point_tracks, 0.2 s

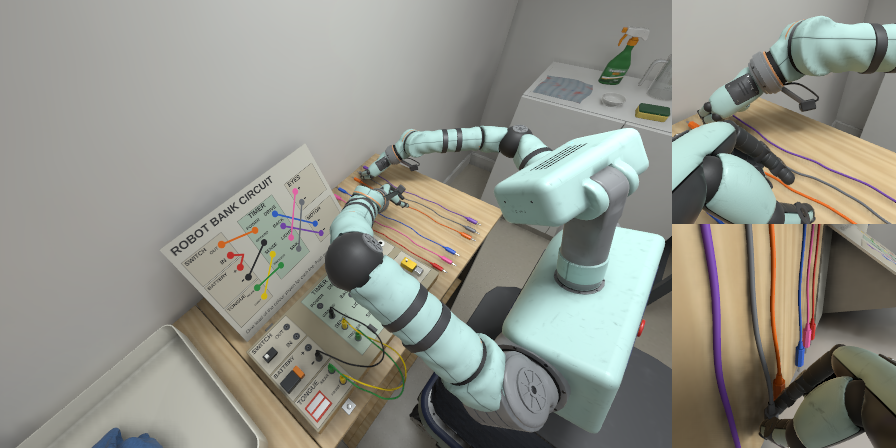R 101 -174 1062, -46 6 89, -71 58 -40, 0, tips 12 30 104, 13 49 105, 5 37 55. L 197 -67 884, 79 32 53, 20 68 -71, 11, tips 13 -23 105, 13 -56 105, 6 -37 62. Base. Camera 1568, -9 -64 -77
0: (384.2, 165.6, 0.955)
1: (365.7, 172.0, 1.066)
2: (361.8, 174.9, 1.058)
3: (0.012, 0.030, 0.104)
4: (0.013, 0.049, 0.105)
5: (0.005, 0.037, 0.055)
10: (372.7, 184.1, 0.821)
11: (404.1, 203.5, 0.873)
12: (400.3, 196.8, 0.895)
13: (0.013, -0.023, 0.105)
14: (0.013, -0.056, 0.105)
15: (0.006, -0.037, 0.062)
base: (0.000, 0.000, 0.000)

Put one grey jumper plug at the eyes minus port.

0: (385.9, 157.9, 0.932)
1: (367.4, 166.5, 1.044)
2: (363.3, 169.2, 1.035)
3: (0.013, 0.037, 0.102)
4: (0.014, 0.041, 0.103)
5: (0.005, 0.037, 0.054)
10: (372.7, 184.1, 0.820)
11: (404.2, 203.5, 0.873)
12: (400.4, 196.8, 0.895)
15: (0.006, -0.036, 0.062)
